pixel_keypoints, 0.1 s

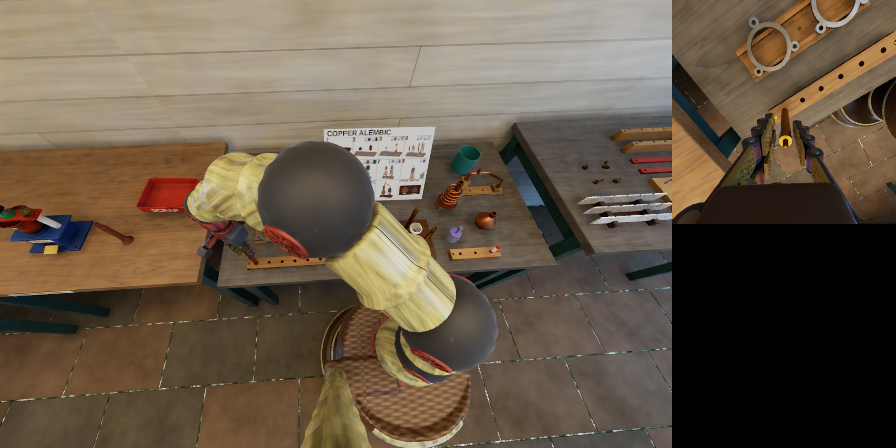R -299 87 779, -1 47 88, 90 40 -20, 26. Base. Camera 871, 0 -47 -88

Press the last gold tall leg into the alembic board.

R396514500407535496412540503 B500500500
